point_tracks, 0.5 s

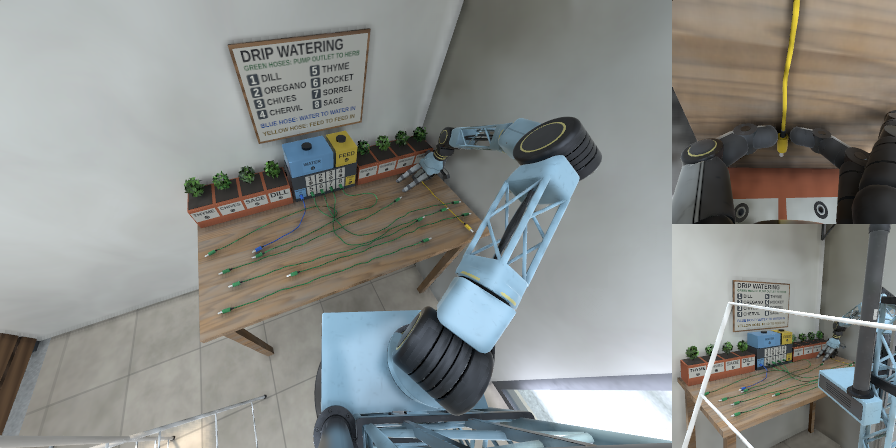R 437 -223 1158, -14 45 88, -91 30 -30, 14, tips 0 -20 156, 30 125 157, 0 17 160, -30 125 157. Base. Head -2 54. Camera 1606, 0 -59 -81
0: (431.6, 163.9, 1.053)
1: (422.1, 179.1, 1.164)
2: (416.9, 180.6, 1.153)
3: (0.000, -0.020, 0.156)
4: (0.030, 0.125, 0.157)
5: (0.000, 0.017, 0.160)
6: (-0.030, 0.125, 0.157)
base: (0.000, 0.000, 0.000)
head: (-0.028, 0.938)

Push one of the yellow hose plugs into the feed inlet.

0: (431.4, 164.6, 1.055)
1: (421.0, 180.0, 1.164)
2: (417.5, 181.0, 1.157)
3: (0.000, -0.016, 0.157)
5: (0.000, 0.011, 0.159)
6: (-0.030, 0.124, 0.158)
